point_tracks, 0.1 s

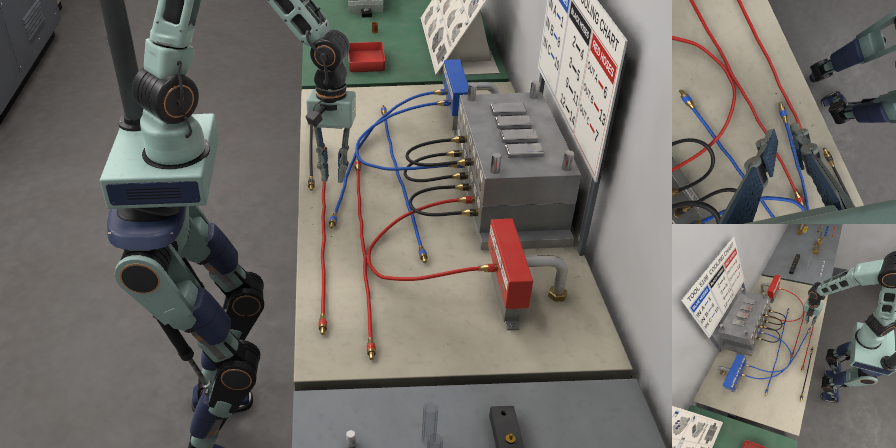R -6 -117 1722, 2 83 55, -98 -9 16, 24. Base. Camera 1095, -3 -79 -61
0: (330.9, 121.1, 1.656)
1: (341.9, 171.0, 1.719)
2: (322.3, 169.5, 1.726)
base: (0.000, 0.000, 0.000)

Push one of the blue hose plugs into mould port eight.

0: (331.0, 131.1, 1.670)
1: (341.9, 180.3, 1.732)
2: (322.5, 178.8, 1.740)
